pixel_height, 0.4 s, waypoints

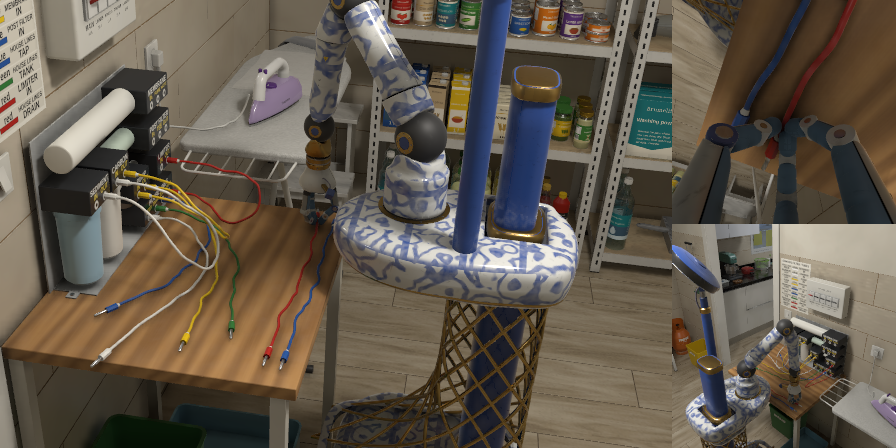R -3 1051 1938, 0 100 1, -99 0 17, 2, tips 0 -12 145, 8 5 143, -2 5 141. Base. Camera 1075, 2 48 88, 100 -4 0

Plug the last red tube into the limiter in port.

R316204064500500500498t500511495i489493493m505493496 B500500500
